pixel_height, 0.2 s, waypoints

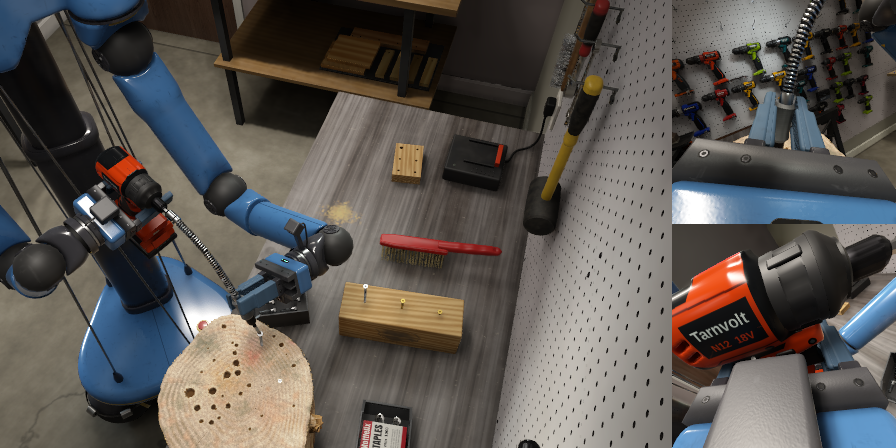R -337 781 670, 64 0 77, 70 42 -58, 66. L -177 877 487, -70 -23 -67, -69 42 58, 21. Base. Camera 1214, -1 80 60, 100 2 0

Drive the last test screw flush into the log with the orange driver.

R156189437500501500497 L243304342512501514479 B500500500
